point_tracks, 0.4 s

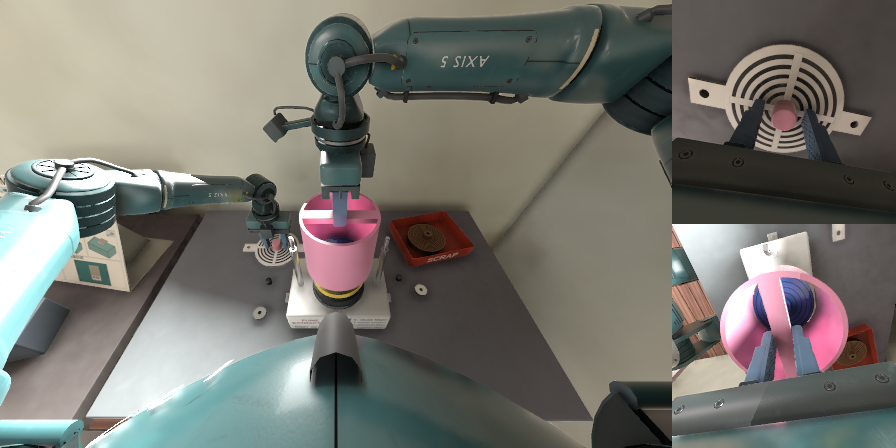R 6 -19 369, 0 70 72, 0 -72 70, 20. L -183 62 687, 0 69 72, 100 0 0, 45. Base. Head 0 46. Camera 558, 0 -70 -72
0: (339.2, 142.0, 0.284)
1: (338.7, 220.3, 0.355)
2: (338.4, 203.6, 0.383)
10: (266.9, 214.9, 0.601)
11: (286.0, 243.1, 0.687)
12: (264.9, 243.0, 0.687)
base: (0.000, 0.000, 0.000)
head: (0.000, 0.801)

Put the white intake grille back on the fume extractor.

0: (338.6, 161.9, 0.303)
1: (338.2, 228.0, 0.382)
2: (338.1, 219.5, 0.396)
10: (266.8, 215.0, 0.600)
11: (278.6, 243.3, 0.686)
12: (272.0, 243.2, 0.686)
